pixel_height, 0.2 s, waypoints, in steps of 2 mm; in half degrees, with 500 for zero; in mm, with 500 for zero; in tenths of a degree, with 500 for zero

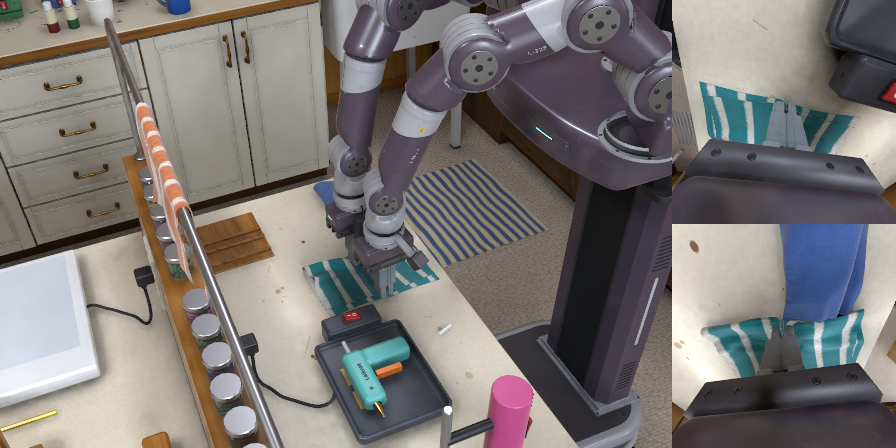R -2 960 1047, 3 100 -7, 89 0 46, 4. L 44 962 962, -1 100 2, -89 0 -45, 4. Base. Camera 1780, -3 64 77, 100 4 0

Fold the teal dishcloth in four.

R357252415501501501501 L382283414500501500496 B500500500
